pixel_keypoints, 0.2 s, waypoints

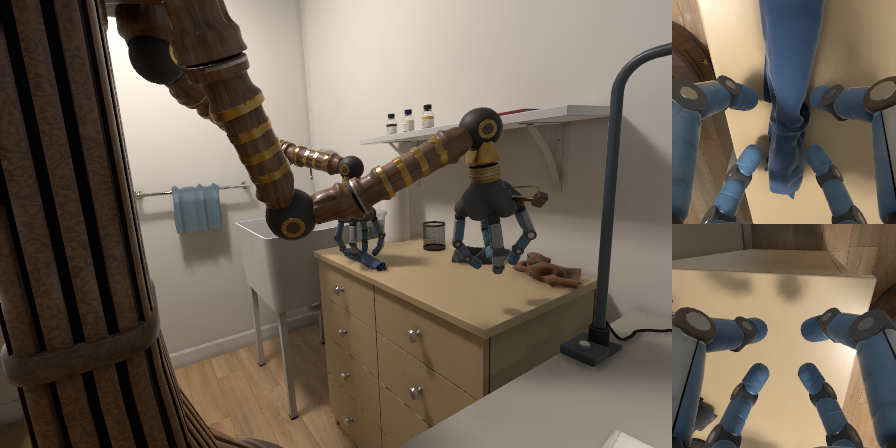R 347 77 743, 22 94 26, -94 14 30, 50, tips 0 -35 179, 35 0 179, 0 35 179, -35 0 179. L 87 93 1158, 13 97 20, 32 -24 92, 72, tips 0 46 179, 46 0 179, 0 -45 179, -46 0 179. Base. Camera 494, -7 -98 -18

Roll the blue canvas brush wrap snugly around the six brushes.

R650473500675548499637553501t500500500i500500500m500500500r500500500 L520480497527526501521538492t500500500i500500501m500500501r500500500
